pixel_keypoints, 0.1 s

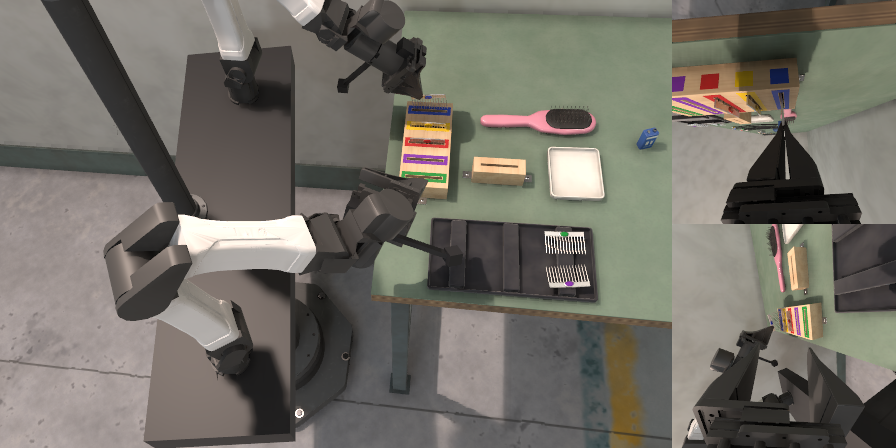R 136 -42 1062, 34 -51 79, -21 78 59, 64. L 165 -263 1292, 82 36 44, 11 -86 50, 1. Camera 1085, -9 -50 -86

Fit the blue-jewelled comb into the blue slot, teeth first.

R561518500 L533268504580305503579313505
